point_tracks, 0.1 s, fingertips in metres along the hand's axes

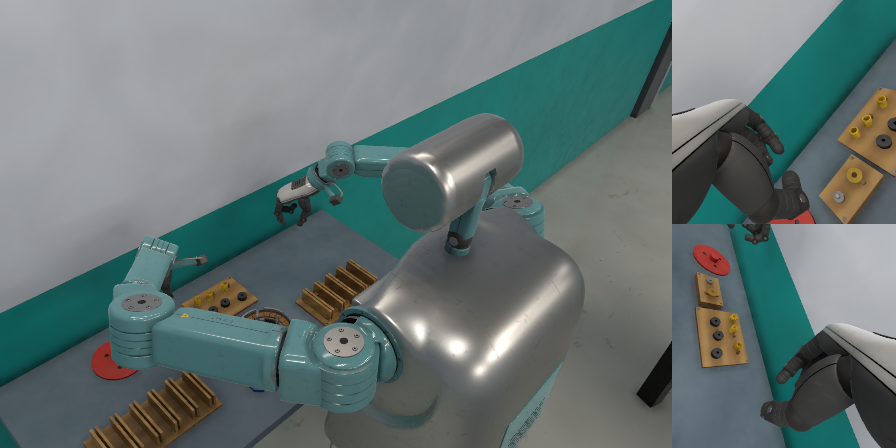R -112 -8 1473, -8 72 68, -99 -10 -1, 14, tips 15 26 125, 16 67 125, 6 43 74. L -390 145 1318, -2 76 65, 52 57 -64, 14, tips 18 -27 106, 17 -67 107, 6 -44 74. Base. Camera 1142, 9 -78 -62
0: (292.2, 183.3, 1.391)
1: (297.3, 220.6, 1.473)
2: (283.9, 219.2, 1.473)
3 thumb: (0.015, 0.026, 0.125)
4 index: (0.016, 0.067, 0.125)
5 middle: (0.006, 0.043, 0.074)
10: (152.9, 248.7, 1.239)
11: (165.1, 292.1, 1.307)
12: (160.2, 282.6, 1.328)
13 thumb: (0.018, -0.027, 0.106)
14 index: (0.017, -0.067, 0.107)
15 middle: (0.006, -0.044, 0.074)
base: (0.000, 0.000, 0.000)

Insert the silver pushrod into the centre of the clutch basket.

0: (291.8, 189.8, 1.402)
1: (297.0, 226.5, 1.485)
2: (283.6, 225.1, 1.484)
4 index: (0.015, 0.068, 0.126)
10: (153.3, 255.0, 1.250)
11: (165.4, 297.8, 1.317)
12: (160.5, 288.4, 1.339)
13 thumb: (0.017, -0.026, 0.106)
